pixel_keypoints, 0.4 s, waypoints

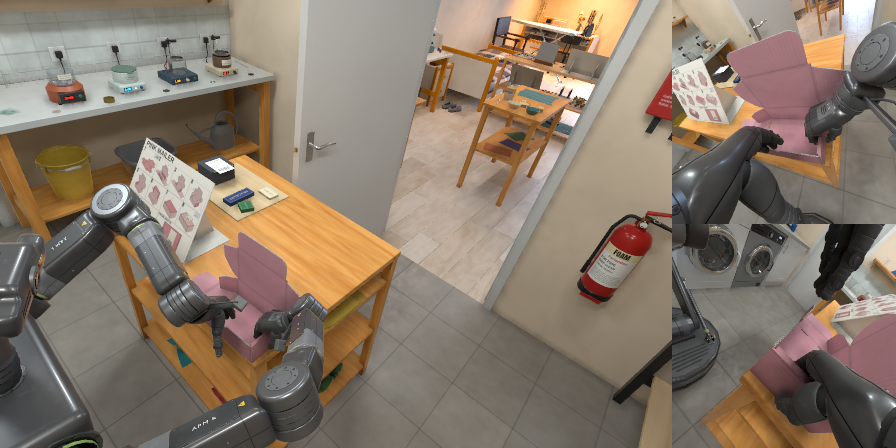R -188 340 1074, -11 78 61, -90 -35 28, 3, tips 15 43 123, 20 62 124, 4 59 123, -12 57 120, -27 61 109. L -270 264 930, 5 85 52, 1 52 -86, 96, tips 15 12 123, 21 -105 124, 4 -107 125, -13 -107 122, -28 -104 102. Base. Camera 1807, 11 -79 -60

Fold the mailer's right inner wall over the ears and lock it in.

R433640505435682505430679503t497521490i500487496m500490495r501498499l500500500 L395590570407661595408607573t500499500i500500500m500500500r500500500 B500500500
